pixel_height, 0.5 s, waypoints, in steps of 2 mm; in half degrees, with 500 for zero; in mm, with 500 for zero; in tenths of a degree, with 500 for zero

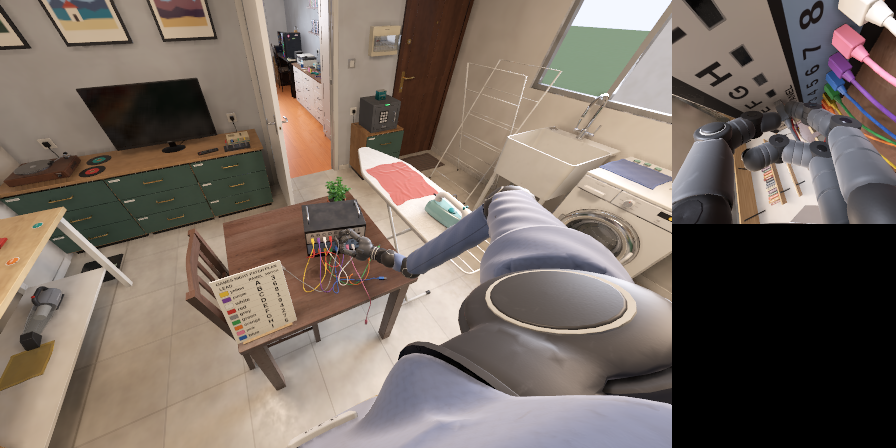R 8 842 771, -84 12 52, -20 84 -50, 0, tips 0 -15 167, 15 10 176, -15 -25 119. Base. Camera 1737, 0 69 72, 100 0 0

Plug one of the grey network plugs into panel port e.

R337239448500500500502t500488502i500510502m500500500 B500500500
